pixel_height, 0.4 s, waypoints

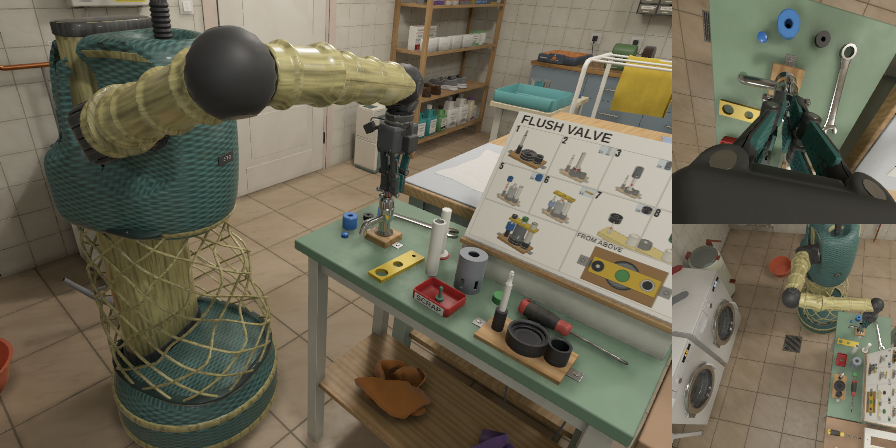R 149 428 980, 0 100 0, 75 0 66, 8. Camera 587, 2 48 88, 100 -3 0

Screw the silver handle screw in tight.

R387183159501597500498
